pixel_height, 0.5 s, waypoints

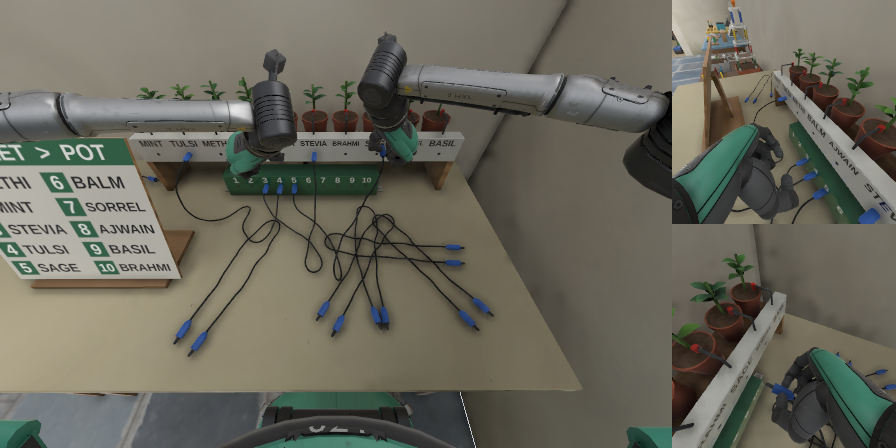R 107 308 469, -30 85 43, 95 31 4, 2, tips 18 33 107, 18 56 109, 7 45 63, -10 43 56, -22 42 51. L -158 301 434, 13 82 55, 99 -8 -11, 14, tips 17 -26 106, 17 -68 108, 7 -44 74, -10 -40 66, -21 -39 60. Base. Head 0 43. Camera 492, 0 77 64, 100 0 0

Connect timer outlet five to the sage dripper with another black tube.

R376171126501504500498t502521487i505481486m500500500r499501499l501500499 L258154209501495502499t500500500i500500500m500500500r500500500l500500500 B500500500
